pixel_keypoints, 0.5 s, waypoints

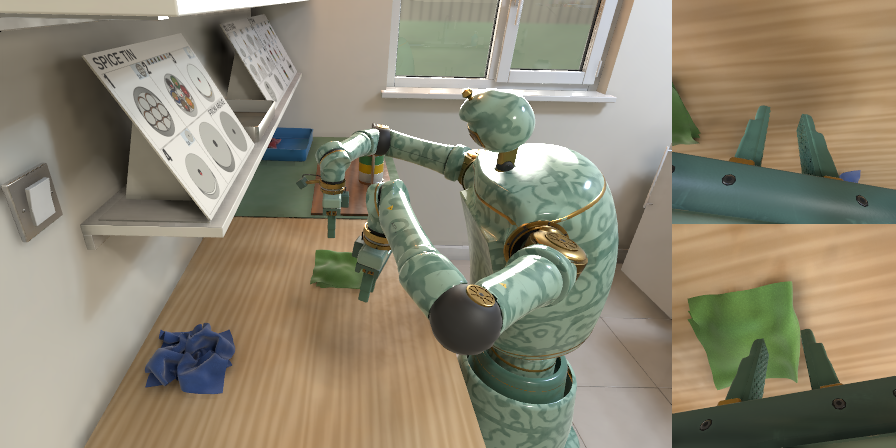R -12 16 1195, -2 88 47, 2 -47 88, 34. L 65 140 893, -16 87 48, -36 40 -84, 29. Base. Camera 676, 2 -88 -47

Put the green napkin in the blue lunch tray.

R501459524499525513502511520 L541526500526607500533589500 B500500500
